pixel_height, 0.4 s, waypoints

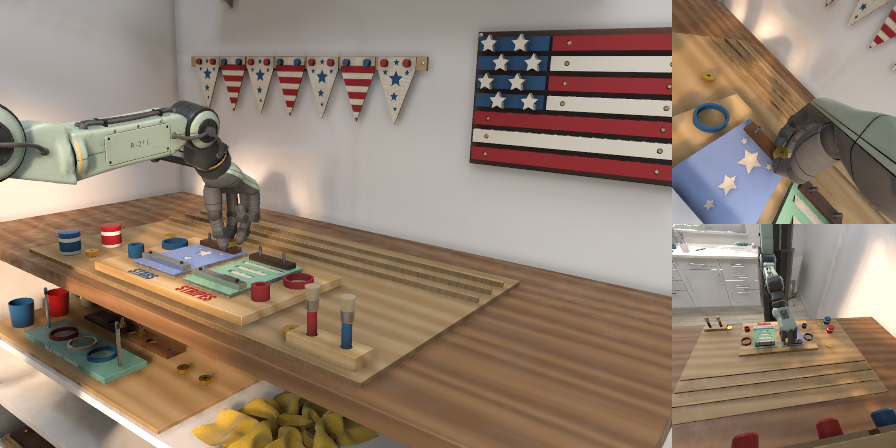R -201 316 1132, 1 100 3, 40 -3 92, 18, tips 19 37 148, 31 74 150, 8 75 150, -13 48 79. Base. Camera 380, 0 24 97, 100 -2 0

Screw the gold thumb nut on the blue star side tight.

R228237063500505500482t503526491i498486496m499487494r500500494 B500500500
